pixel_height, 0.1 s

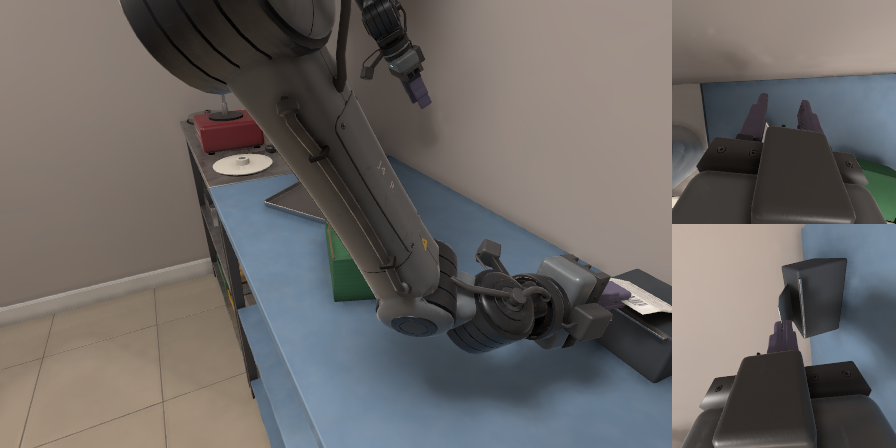R 334 312 375, 91 21 37, -19 98 -8, 0. L 202 192 976, 50 85 14, 21 3 -98, 44. Base. Camera 425, -1 48 88, 100 2 0

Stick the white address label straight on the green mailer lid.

R588275131500502500499 L419098233500500500500 B500500500
